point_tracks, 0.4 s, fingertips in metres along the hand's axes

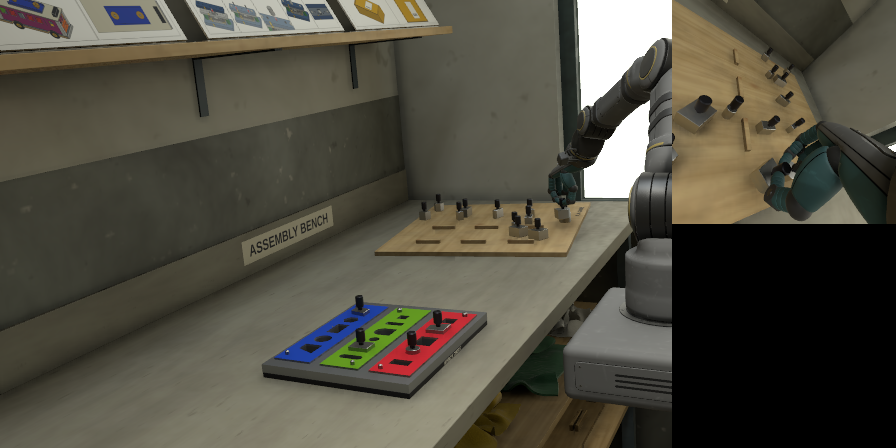R 494 -40 1732, 9 97 23, -33 -19 92, 3, tips 15 26 90, 16 47 92, 6 37 57. Base. Camera 433, -10 -97 -21
0: (560.0, 150.1, 1.704)
1: (564.6, 205.4, 1.721)
2: (558.3, 203.6, 1.743)
3 thumb: (0.015, 0.026, 0.090)
4 index: (0.016, 0.047, 0.092)
5 middle: (0.006, 0.037, 0.057)
base: (0.000, 0.000, 0.000)

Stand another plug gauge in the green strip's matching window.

0: (542.8, 135.8, 1.627)
1: (548.1, 193.6, 1.646)
2: (540.2, 192.7, 1.661)
3 thumb: (0.015, 0.032, 0.088)
4 index: (0.016, 0.041, 0.089)
5 middle: (0.006, 0.037, 0.055)
